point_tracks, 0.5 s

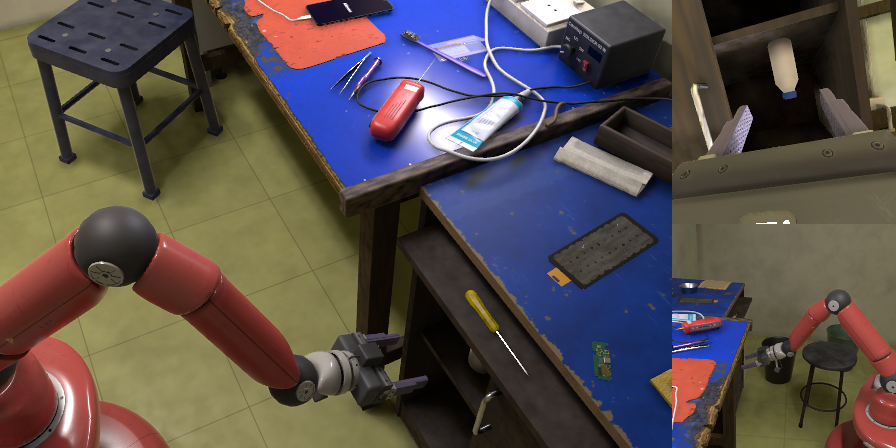R 117 230 1199, 82 -2 58, -44 -66 60, 82. Camera 1524, 0 -67 -74
0: (347.1, 369.5, 1.130)
1: (420.1, 383.7, 1.169)
2: (389.6, 336.4, 1.230)

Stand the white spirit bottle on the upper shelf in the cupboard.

done
